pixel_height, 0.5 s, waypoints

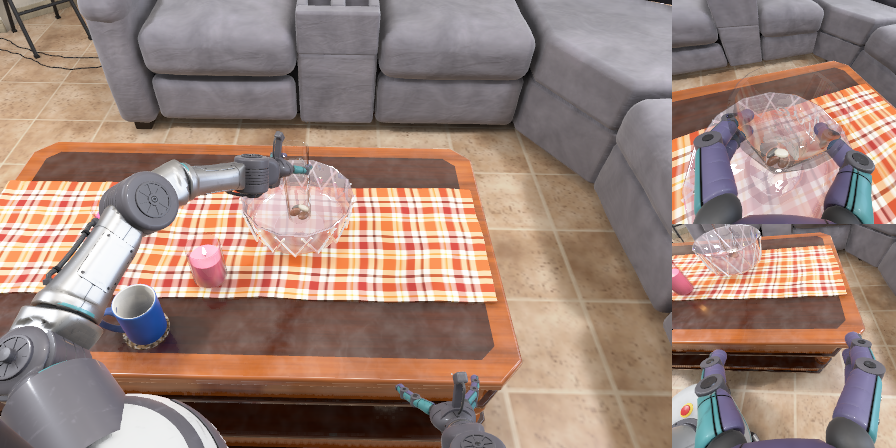R 151 677 322, -6 56 83, 100 0 7, 83, tips 0 -54 94, 8 53 94, -8 53 95. L -78 666 799, 38 50 78, 90 0 -43, 50, tips 0 31 96, 8 -30 97, -8 -31 96. Camera 870, 1 73 69, 100 -1 0

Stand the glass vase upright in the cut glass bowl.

R437385193t500500500i500500500m500500500 L295166195500500500485t500459481i500536487m500537487
